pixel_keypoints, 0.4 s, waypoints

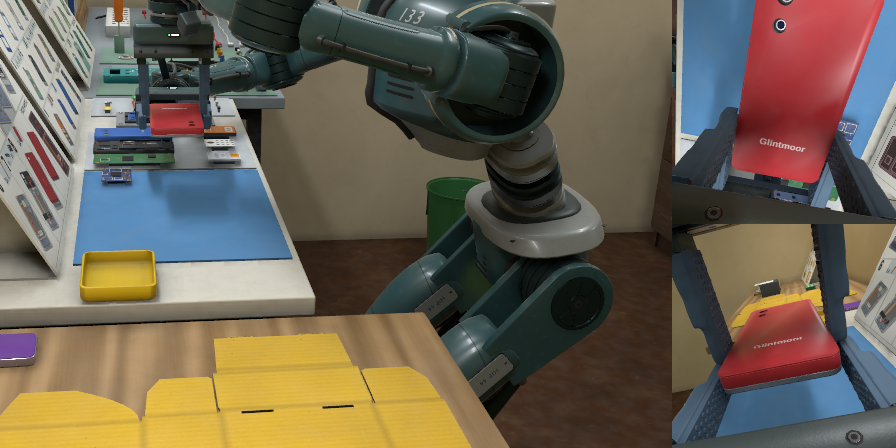R -236 -151 1499, 18 35 -92, -98 2 -19, 81. L -234 -172 1484, -4 94 35, -98 3 -18, 71. Base. Camera 487, 5 -94 -34

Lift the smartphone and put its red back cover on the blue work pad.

R337318495374347494304347494 L337197500311321501366321499 B500500500
